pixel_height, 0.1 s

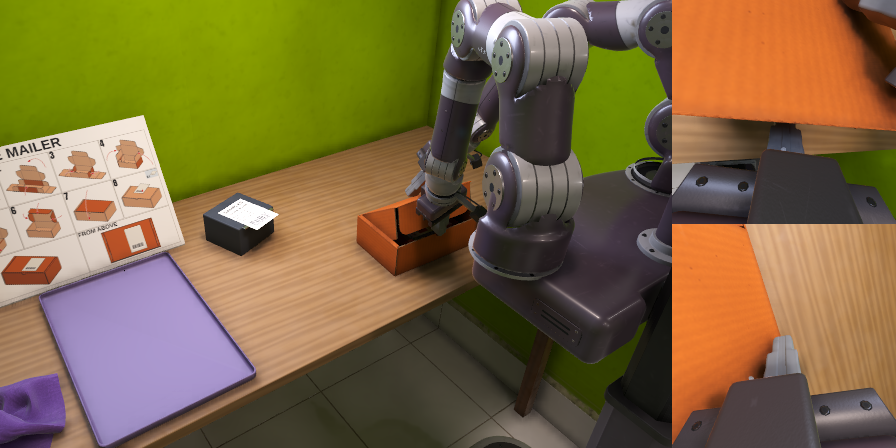R 195 688 1160, -50 85 17, -39 -39 83, 0. L 236 699 1024, 11 92 38, 79 -31 53, 0. Base. Camera 790, 1 56 83, 100 -2 0

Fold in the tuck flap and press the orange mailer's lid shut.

R413194093503502502500 L440227093501500500500 B500500500
